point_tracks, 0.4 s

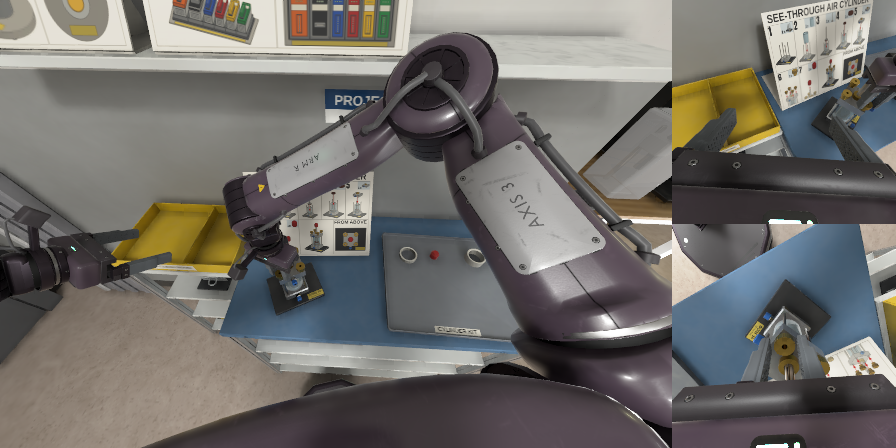R -147 127 585, 0 65 76, -92 -31 26, 30. L -403 46 478, 42 -16 89, 86 39 -33, 110. Base. Camera 704, 0 -65 -76
0: (268.5, 245.5, 0.494)
1: (287.1, 275.1, 0.579)
2: (270.8, 268.2, 0.592)
10: (61.3, 262.7, 0.371)
11: (164.7, 258.2, 0.457)
12: (129.3, 232.3, 0.499)
base: (0.000, 0.000, 0.000)

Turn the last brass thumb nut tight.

0: (268.3, 245.3, 0.494)
1: (282.4, 272.3, 0.584)
2: (275.2, 270.7, 0.587)
10: (60.9, 262.8, 0.370)
11: (164.5, 258.2, 0.456)
12: (129.0, 232.3, 0.499)
